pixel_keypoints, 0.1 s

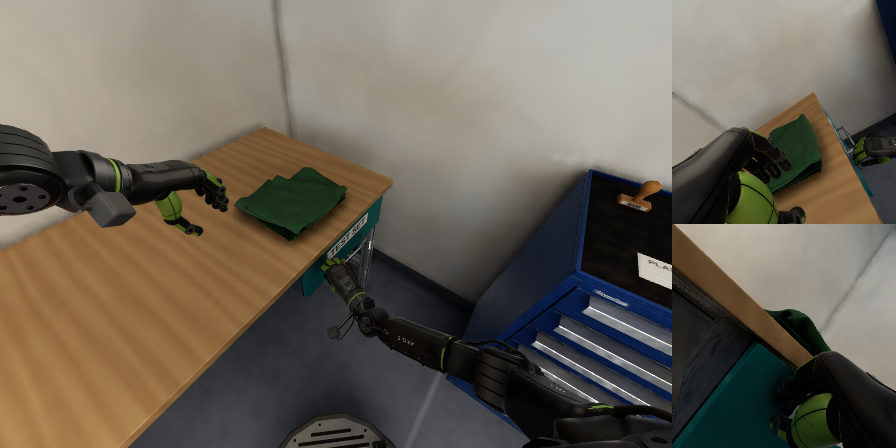R -33 154 801, -41 -3 91, -35 -92 -18, 8, tips 15 36 124, 21 61 126, 4 57 126, -13 58 122, -28 60 110. L -219 -13 436, 10 56 82, -48 75 -45, 40, tips 15 -19 124, 21 -74 125, 4 -74 125, -13 -75 122, -27 -77 109. Base. Head -6 46. Camera 1403, 0 -70 -72

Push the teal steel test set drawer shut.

R504584502489574501487566503t500500500i500497500m500500500r500500500l501500500 L326409500t500500500i500500500m500500500r500500500l500500500 B500500500 E501500
